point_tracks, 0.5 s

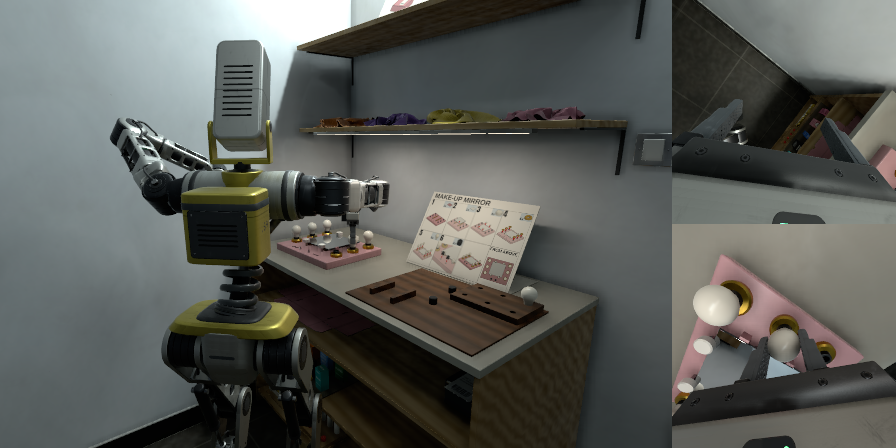R 68 63 1562, 1 98 22, -6 22 -97, 39. L -463 11 1415, -29 88 37, 48 -20 86, 110. Base. Camera 493, -1 -97 -22
0: (352.0, 209.1, 1.535)
1: (352.1, 236.8, 1.591)
2: (351.9, 240.6, 1.533)
10: (212.7, 196.0, 1.371)
11: (220.0, 222.4, 1.471)
12: (192.8, 230.0, 1.360)
base: (0.000, 0.000, 0.000)

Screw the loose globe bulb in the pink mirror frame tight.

0: (351.8, 209.1, 1.535)
1: (357.5, 237.7, 1.575)
2: (346.1, 239.6, 1.549)
10: (212.7, 196.0, 1.371)
11: (219.9, 222.5, 1.471)
12: (192.7, 230.0, 1.360)
